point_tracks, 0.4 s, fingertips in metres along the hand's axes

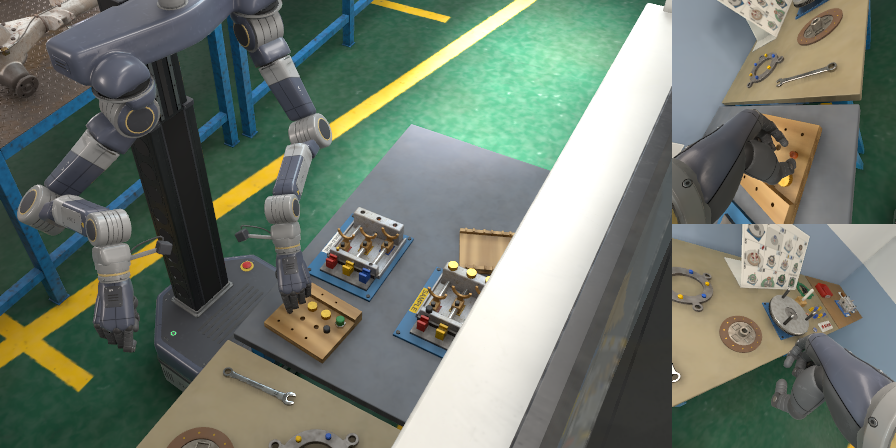R -407 231 1380, 2 70 71, 9 71 -70, 10, tips 18 29 106, 18 65 108, 6 43 74, -10 40 66, -21 39 59. L -114 192 1657, 2 70 71, -19 -70 69, 11, tips 15 -28 124, 15 -65 125, 6 -44 74, -10 -40 66, -22 -39 59. Base. Camera 1358, -2 -70 -71
0: (118.5, 300.8, 1.294)
1: (134.0, 331.6, 1.390)
2: (132.2, 344.0, 1.369)
3 thumb: (0.018, 0.029, 0.106)
4 index: (0.018, 0.065, 0.108)
5 middle: (0.006, 0.043, 0.074)
6 ring: (-0.010, 0.040, 0.066)
7 little: (-0.021, 0.039, 0.059)
10: (284.4, 269.8, 1.571)
11: (286.9, 297.2, 1.667)
12: (288.7, 307.3, 1.646)
13 thumb: (0.015, -0.028, 0.124)
14 index: (0.015, -0.065, 0.125)
15 middle: (0.006, -0.044, 0.074)
16 ring: (-0.010, -0.040, 0.066)
17 little: (-0.022, -0.039, 0.059)
base: (0.000, 0.000, 0.000)

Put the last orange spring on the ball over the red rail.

0: (118.4, 300.7, 1.294)
1: (133.9, 331.6, 1.390)
2: (132.1, 344.1, 1.369)
5 middle: (0.006, 0.043, 0.073)
10: (285.1, 273.3, 1.582)
11: (287.3, 300.6, 1.678)
12: (289.2, 310.6, 1.656)
15 middle: (0.006, -0.043, 0.074)
